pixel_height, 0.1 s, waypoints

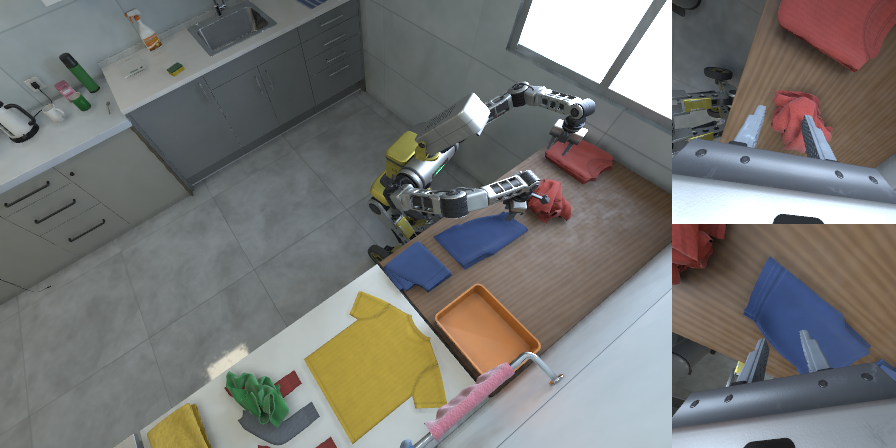R 541 1203 705, 0 100 0, -19 0 -98, 44. L 784 1143 964, 0 100 -1, 74 0 -67, 51. Base. Camera 1345, -12 86 50, 99 14 0

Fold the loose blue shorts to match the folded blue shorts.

R511211128499524500500 L557148202499500499500
